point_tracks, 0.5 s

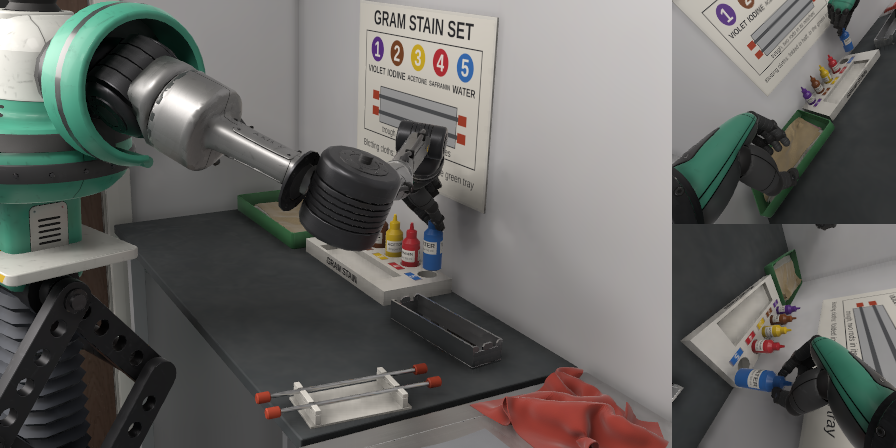R 161 -4 1457, 49 71 51, -47 -28 84, 6, tips 15 30 124, 16 59 125, 7 45 63, -10 43 56, -22 42 51. L -216 -136 1740, 23 93 30, -97 22 6, 34, tips 15 -23 124, 21 -72 125, 4 -72 125, -13 -72 122, -27 -74 109. Base. Camera 1422, 1 -95 -31
0: (398.9, 167.2, 1.396)
1: (436.1, 222.5, 1.446)
2: (427.3, 218.2, 1.468)
3: (0.015, 0.030, 0.124)
4: (0.016, 0.059, 0.125)
5: (0.007, 0.045, 0.063)
6: (-0.010, 0.043, 0.056)
7: (-0.022, 0.042, 0.051)
10: (210.3, 96.6, 1.705)
11: (213.5, 158.0, 1.742)
12: (239.6, 152.0, 1.739)
13: (0.015, -0.023, 0.124)
14: (0.021, -0.072, 0.125)
15: (0.004, -0.072, 0.125)
16: (-0.013, -0.072, 0.122)
17: (-0.027, -0.074, 0.109)
base: (0.000, 0.000, 0.000)

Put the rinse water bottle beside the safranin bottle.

0: (394.1, 168.0, 1.430)
1: (429.6, 221.4, 1.482)
2: (423.1, 218.2, 1.499)
3: (0.016, 0.044, 0.120)
4: (0.017, 0.046, 0.120)
5: (0.007, 0.044, 0.063)
6: (-0.010, 0.043, 0.055)
10: (210.3, 96.7, 1.705)
11: (213.4, 158.1, 1.742)
12: (239.6, 152.1, 1.739)
